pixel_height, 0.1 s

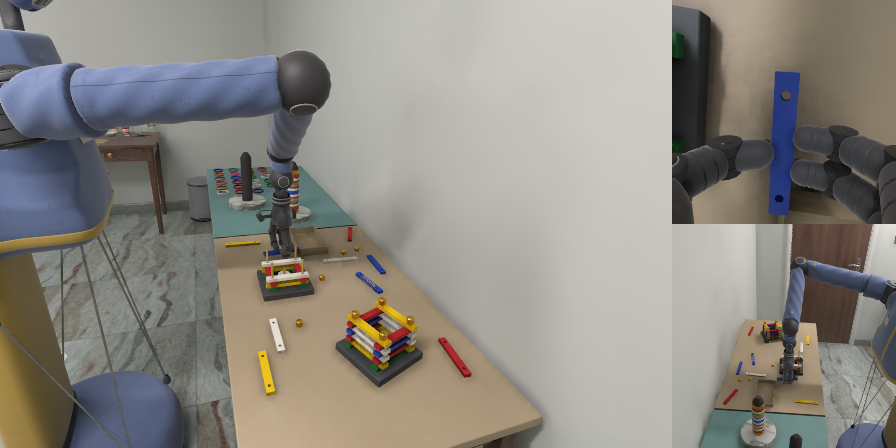R -155 611 1150, 0 100 1, -42 0 91, 13, tips 0 -20 158, 15 16 159, -15 16 160. Base. Camera 644, 2 40 92, 100 -5 0

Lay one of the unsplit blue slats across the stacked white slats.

R282242076500483500487t500505498i500496499m500496499 B500500500
